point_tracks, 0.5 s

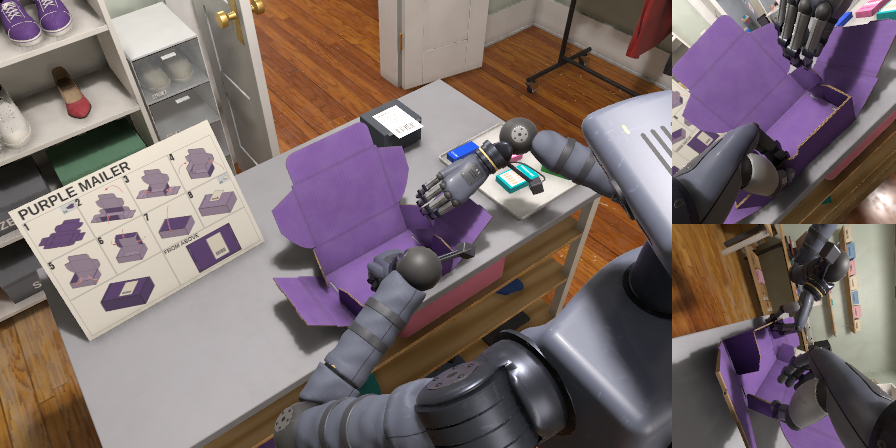R 208 -33 1228, -50 41 76, -60 47 -65, 26, tips 15 26 124, 21 67 125, 4 69 125, -13 70 122, -28 71 110. L 124 130 1156, 8 68 73, 38 66 -65, 0, tips 15 -39 124, 21 -52 126, 4 -50 125, -13 -46 121, -27 -49 109. Base. Camera 988, -8 -68 -73
0: (472.6, 181.1, 1.137)
1: (439.1, 202.4, 1.243)
2: (428.3, 212.4, 1.213)
3: (0.015, 0.026, 0.124)
4: (0.021, 0.067, 0.125)
5: (0.004, 0.069, 0.125)
6: (-0.013, 0.070, 0.122)
7: (-0.028, 0.071, 0.110)
10: (397.6, 249.7, 1.068)
11: (399.7, 292.2, 1.150)
12: (395.2, 284.8, 1.163)
13: (0.015, -0.039, 0.124)
14: (0.021, -0.052, 0.126)
15: (0.004, -0.050, 0.125)
16: (-0.013, -0.046, 0.121)
17: (-0.027, -0.049, 0.109)
base: (0.000, 0.000, 0.000)

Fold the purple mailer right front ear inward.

0: (460.5, 191.2, 1.185)
1: (428.3, 209.5, 1.292)
2: (417.4, 220.0, 1.260)
3: (0.015, 0.025, 0.124)
4: (0.021, 0.068, 0.126)
6: (-0.013, 0.069, 0.122)
10: (397.3, 251.9, 1.074)
11: (399.6, 294.5, 1.154)
12: (395.1, 287.2, 1.167)
13: (0.017, -0.069, 0.109)
14: (0.018, -0.025, 0.111)
15: (0.005, -0.046, 0.123)
16: (-0.012, -0.044, 0.120)
17: (-0.028, -0.049, 0.110)
